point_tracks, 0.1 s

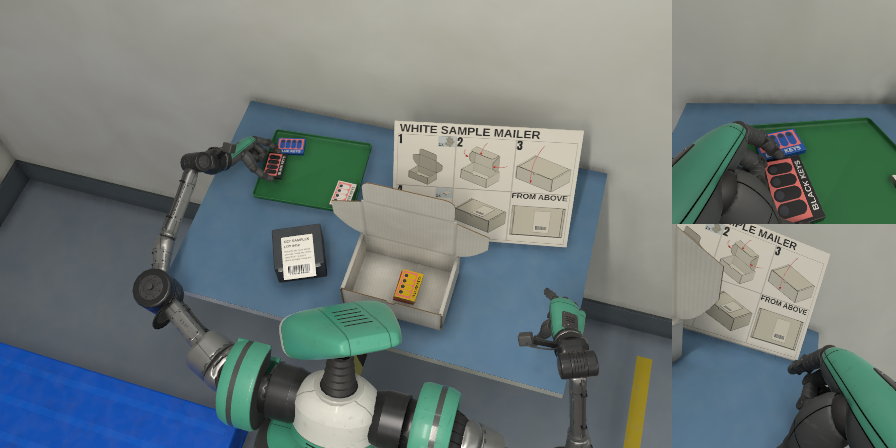R 441 199 1709, -15 19 97, 30 -93 23, 72, tips 15 -12 123, 15 106 124, 6 44 74, -10 40 66, -21 39 60. L -163 -156 2064, 75 45 49, -20 86 -48, 47, tips 16 -4 124, 15 -90 125, 6 -44 63, -10 -42 57, -22 -41 51. Base. Camera 1716, -10 -51 -85
0: (564.9, 311.5, 1.592)
1: (535.5, 336.4, 1.698)
2: (545.7, 295.7, 1.719)
3: (0.015, -0.012, 0.123)
4: (0.015, 0.106, 0.124)
5: (0.006, 0.044, 0.074)
6: (-0.010, 0.040, 0.066)
7: (-0.021, 0.039, 0.060)
10: (234.5, 140.0, 2.005)
11: (268.9, 173.7, 2.047)
12: (275.0, 152.4, 2.080)
13: (0.016, -0.004, 0.124)
14: (0.015, -0.090, 0.125)
15: (0.006, -0.044, 0.063)
16: (-0.010, -0.042, 0.057)
17: (-0.022, -0.041, 0.051)
base: (0.000, 0.000, 0.000)

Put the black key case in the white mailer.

0: (564.9, 311.5, 1.592)
1: (535.5, 336.4, 1.698)
2: (545.7, 295.8, 1.719)
4: (0.016, 0.106, 0.124)
5: (0.006, 0.043, 0.074)
7: (-0.021, 0.038, 0.060)
10: (234.7, 140.0, 2.004)
11: (269.8, 171.4, 2.050)
12: (274.6, 154.7, 2.076)
13: (0.017, -0.014, 0.124)
14: (0.016, -0.080, 0.125)
15: (0.006, -0.045, 0.063)
16: (-0.010, -0.042, 0.056)
17: (-0.022, -0.042, 0.051)
